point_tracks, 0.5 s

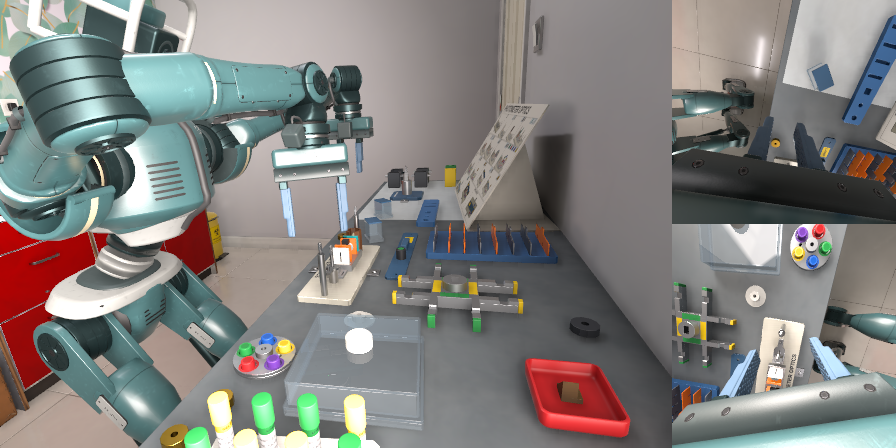R -29 3 592, 10 99 14, -99 11 -6, 70. L 39 -141 954, 8 95 29, 95 2 -31, 30. Base. Camera 290, -8 -95 -29
0: (308.0, 146.7, 0.575)
1: (345.0, 221.6, 0.595)
2: (287.6, 227.9, 0.590)
10: (347.4, 117.5, 0.919)
11: (360.2, 166.6, 0.946)
12: (341.1, 167.2, 0.962)
base: (0.000, 0.000, 0.000)

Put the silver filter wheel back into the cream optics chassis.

0: (259.4, 164.0, 0.457)
1: (303.9, 243.2, 0.531)
2: (242.4, 273.7, 0.446)
